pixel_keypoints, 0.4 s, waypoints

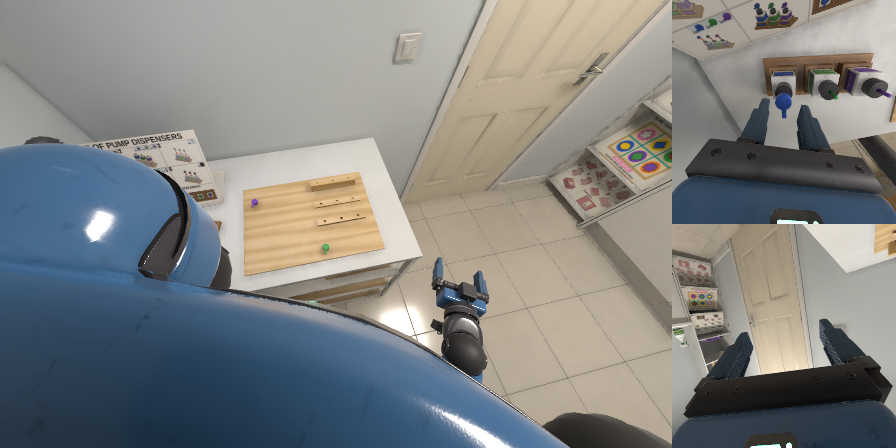R 331 125 608, 35 -60 72, -93 -32 18, 94. L -694 -64 736, 0 48 88, 97 22 -12, 40. Base. Camera 817, 0 -48 -88

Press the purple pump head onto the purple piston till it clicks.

R622624500 L275420501309467490300453505
